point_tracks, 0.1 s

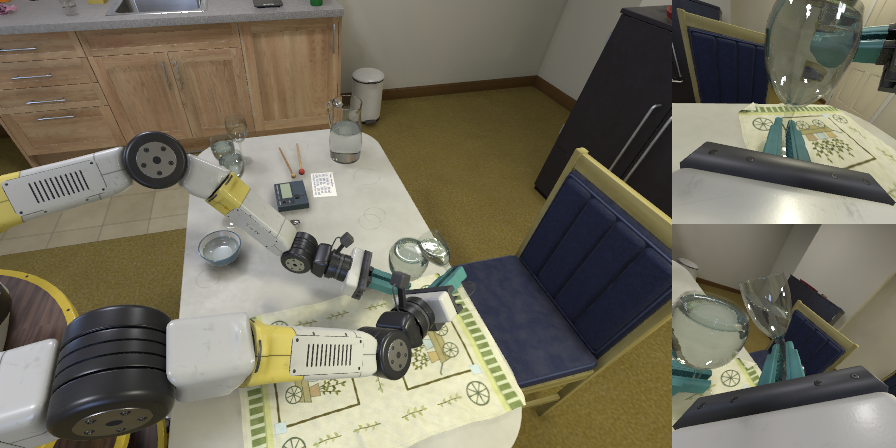R 243 103 721, 67 -37 65, 61 -22 -76, 9. L 161 153 839, 94 33 5, -21 69 -69, 9. Camera 752, 1 -71 -71
0: (424.7, 304.2, 0.644)
1: (448.7, 274.6, 0.732)
2: (460.9, 273.0, 0.710)
10: (355.7, 271.5, 0.832)
11: (403.0, 293.2, 0.829)
12: (403.9, 283.1, 0.849)

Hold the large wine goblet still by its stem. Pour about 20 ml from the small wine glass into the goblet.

0: (424.2, 302.6, 0.643)
1: (450.1, 272.7, 0.728)
2: (460.4, 270.3, 0.709)
10: (355.6, 271.4, 0.832)
11: (402.9, 292.6, 0.829)
12: (403.8, 283.4, 0.848)
